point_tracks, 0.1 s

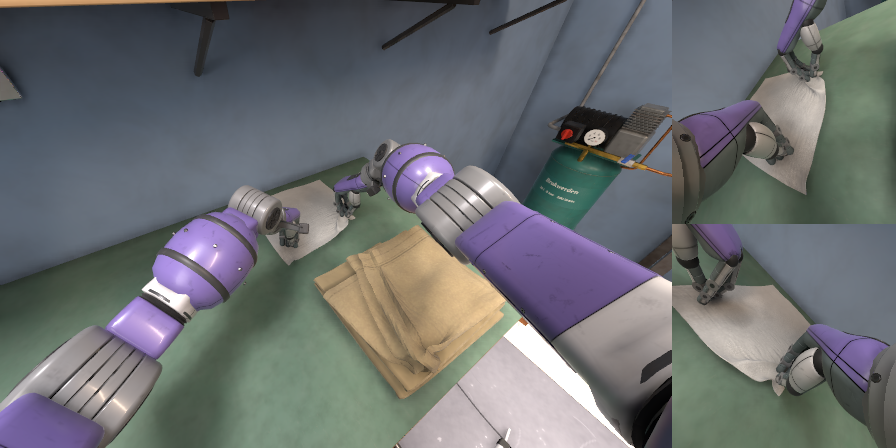R 29 -30 752, -1 73 68, -83 -38 40, 0, tips 16 43 122, 21 58 126, 4 55 124, -13 51 122. L -107 49 664, 0 73 68, -14 68 -72, 0, tips 12 -51 123, 21 -48 125, 2 -49 126, -12 -47 121. Base. Head -18 42. Camera 497, 0 -74 -67
0: (347.1, 175.8, 0.670)
1: (348.4, 213.5, 0.748)
2: (342.4, 210.9, 0.756)
3: (0.016, 0.043, 0.122)
4: (0.021, 0.058, 0.126)
5: (0.004, 0.055, 0.124)
6: (-0.013, 0.051, 0.122)
10: (285.6, 205.3, 0.582)
11: (290.8, 245.8, 0.656)
12: (292.9, 239.9, 0.671)
13: (0.012, -0.051, 0.123)
14: (0.021, -0.048, 0.125)
15: (0.002, -0.049, 0.126)
16: (-0.012, -0.047, 0.121)
base: (0.000, 0.000, 0.000)
head: (-0.316, 0.734)

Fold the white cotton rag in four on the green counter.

0: (347.3, 176.5, 0.671)
1: (348.6, 214.2, 0.748)
2: (342.6, 211.6, 0.756)
3: (0.019, 0.069, 0.108)
4: (0.020, 0.036, 0.116)
5: (0.005, 0.047, 0.120)
10: (285.1, 206.2, 0.583)
11: (290.3, 246.6, 0.657)
12: (292.4, 240.8, 0.672)
13: (0.020, -0.082, 0.106)
14: (0.018, -0.028, 0.114)
15: (0.005, -0.037, 0.119)
head: (-0.314, 0.732)
